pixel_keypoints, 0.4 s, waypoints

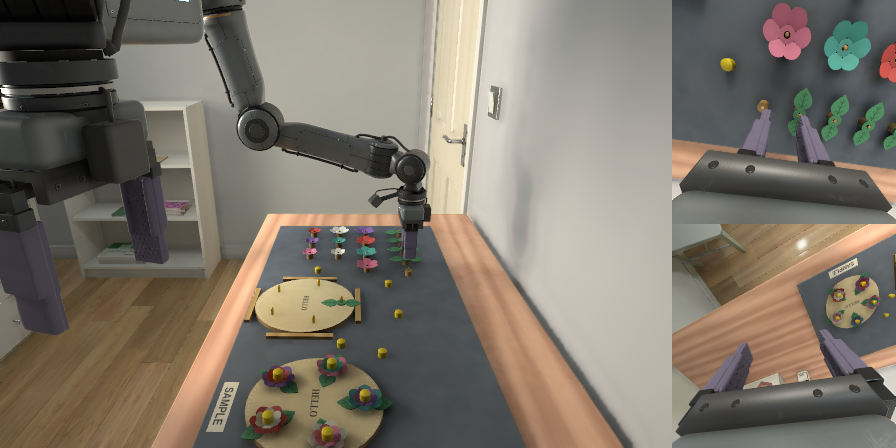R -173 39 335, 1 93 37, 30 -36 89, 94. L 178 62 1104, 1 93 37, 3 -37 93, 37. Base. Camera 530, -1 -93 -37

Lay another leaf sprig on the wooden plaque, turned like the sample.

R231330499 L579464520 B500500500
